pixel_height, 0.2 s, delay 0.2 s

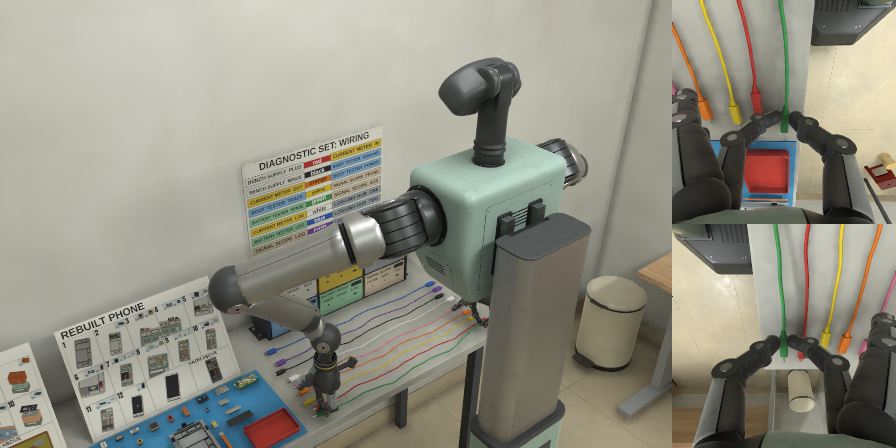R 413 1259 1560, 2 100 4, -64 -1 77, 5, tips 0 -13 145, 23 93 137, 0 10 146, -23 93 137. L -63 1266 1225, -5 100 0, 49 2 -87, 5, tips 0 14 145, 23 -93 137, 0 -9 147, -23 -92 137. Base. Camera 1299, -1 50 86, 100 3 0

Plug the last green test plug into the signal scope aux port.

R472311042499503499495t500506498i500491506m500491497r500491506 L322397041500497500495t500493497i500512507m500510496r500512507 B500500500
